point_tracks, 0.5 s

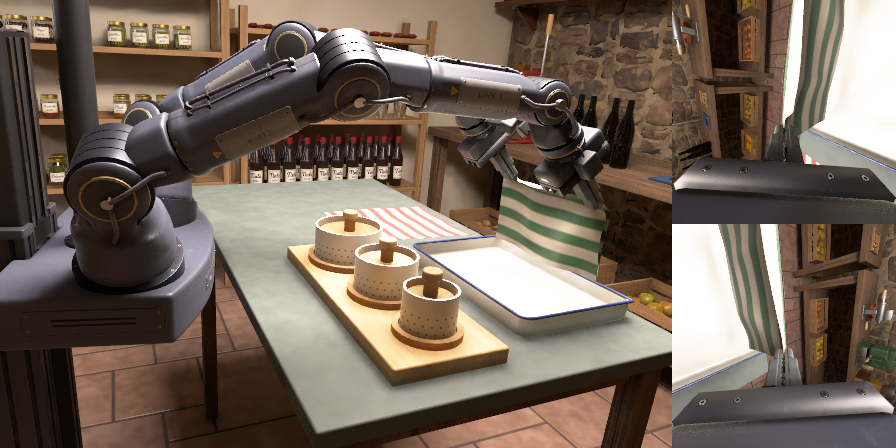R 438 -40 901, 59 65 48, 71 -70 6, 2. L 357 -107 1089, 59 65 48, -71 70 -7, 2. Base. Camera 417, 5 -95 -31
0: (564.8, 149.0, 0.843)
1: (587.5, 203.8, 0.900)
2: (596.4, 194.8, 0.901)
10: (481.5, 128.6, 1.032)
11: (504.5, 175.0, 1.089)
12: (511.8, 167.6, 1.090)
base: (0.000, 0.000, 0.000)

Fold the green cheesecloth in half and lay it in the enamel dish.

0: (564.8, 148.9, 0.843)
1: (587.2, 204.2, 0.900)
2: (596.9, 194.3, 0.901)
10: (481.4, 128.6, 1.032)
11: (504.1, 175.3, 1.089)
12: (512.1, 167.2, 1.091)
